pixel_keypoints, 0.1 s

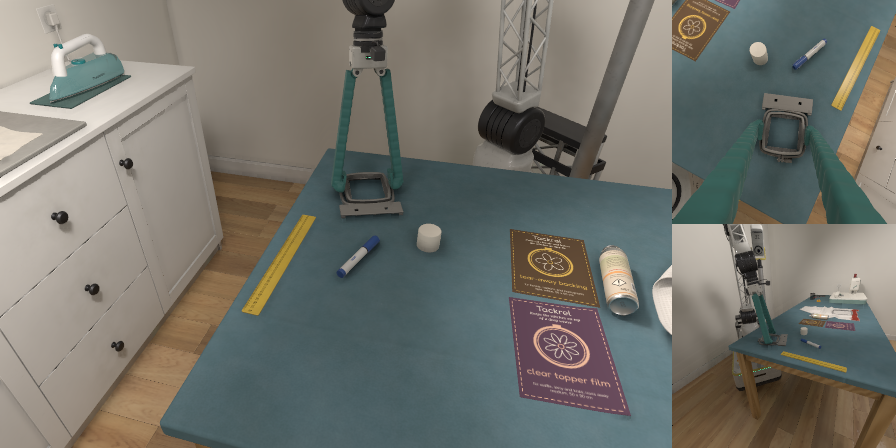R 76 -105 1114, 2 91 42, -100 6 -7, 109. Camera 613, -1 -80 -60

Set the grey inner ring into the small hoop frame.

R530363500558433501502437500
